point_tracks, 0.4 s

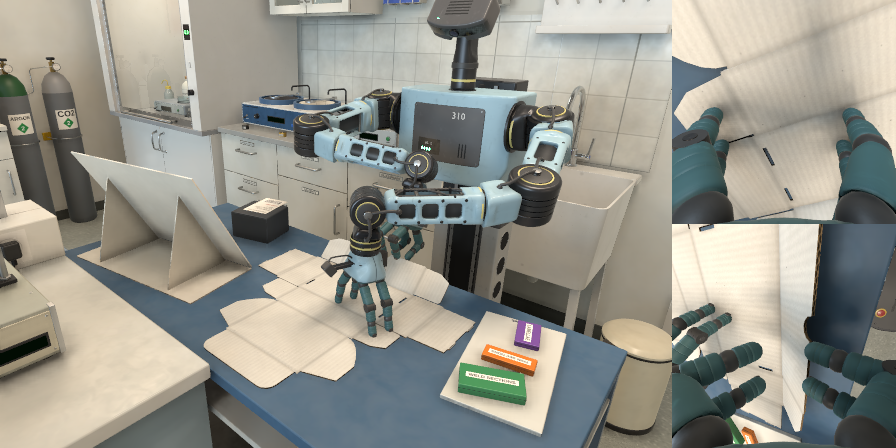R 132 83 1058, -28 96 5, 60 13 79, 33, tips 19 -25 110, 19 24 108, -19 24 109, -19 -25 110. L 53 174 936, -2 93 37, -48 -34 81, 112, tips 19 65 132, 19 -67 131, -19 -68 130, -19 66 131. Base. Camera 1407, 1 -93 -38
0: (407.8, 208.8, 1.051)
1: (386.8, 258.7, 1.037)
2: (398.5, 260.3, 1.079)
3: (0.019, -0.025, 0.110)
4: (0.019, 0.024, 0.108)
5: (-0.019, 0.024, 0.109)
6: (-0.019, -0.025, 0.110)
10: (363.9, 255.8, 0.891)
11: (345.1, 294.3, 0.989)
12: (379.4, 326.4, 0.882)
13: (0.019, 0.065, 0.132)
14: (0.019, -0.067, 0.131)
15: (-0.019, -0.068, 0.130)
16: (-0.019, 0.066, 0.131)
base: (0.000, 0.000, 0.000)

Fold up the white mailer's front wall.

0: (397.6, 209.5, 1.019)
1: (373.8, 259.7, 0.998)
2: (385.9, 263.0, 1.039)
3: (0.019, -0.024, 0.110)
4: (0.019, 0.023, 0.108)
5: (-0.019, 0.023, 0.108)
10: (364.1, 261.1, 0.895)
11: (347.6, 300.1, 0.990)
12: (379.0, 329.9, 0.891)
13: (0.019, 0.064, 0.132)
14: (0.019, -0.063, 0.132)
15: (-0.019, -0.064, 0.132)
16: (-0.019, 0.062, 0.133)
